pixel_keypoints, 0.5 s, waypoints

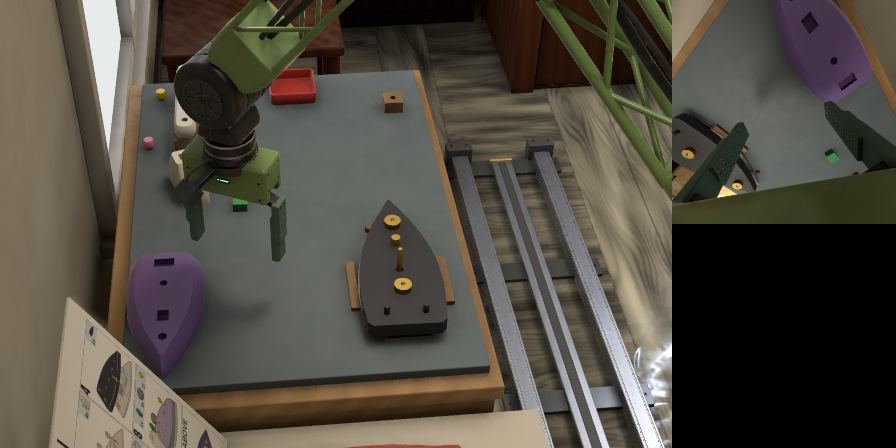R -127 19 1434, 1 76 65, -93 -23 28, 104. Base. Camera 1054, 0 -76 -65

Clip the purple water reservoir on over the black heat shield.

R370435503425547513330540494
